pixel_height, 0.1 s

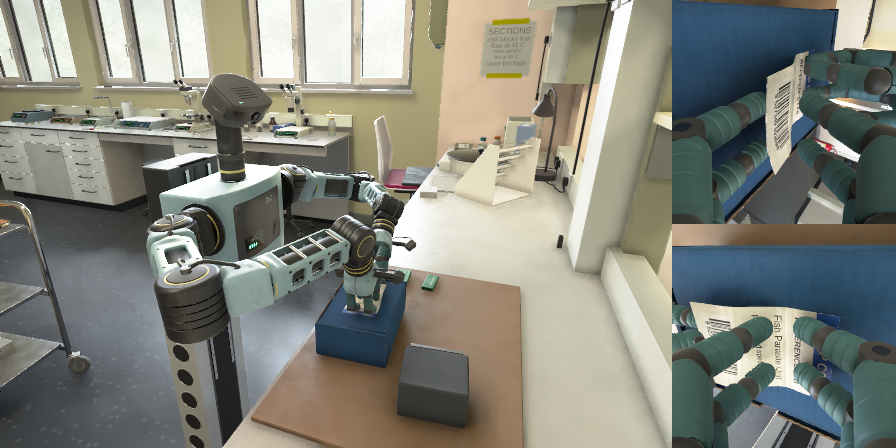R 62 499 807, 16 88 44, -28 47 -84, 12, tips 19 -15 131, 19 14 131, -19 15 131, -19 -14 131. L 76 488 881, -27 56 -78, -19 -83 -53, 18, tips 18 17 131, 19 -17 131, -19 -17 131, -19 18 131. Base. Camera 608, 0 36 93, 100 1 0

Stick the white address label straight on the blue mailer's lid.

R365303102500500501522t500500500i500522505m500513503r500499500 L370279120500500500501t500500500i500499499m500500500r500501500 B500500500
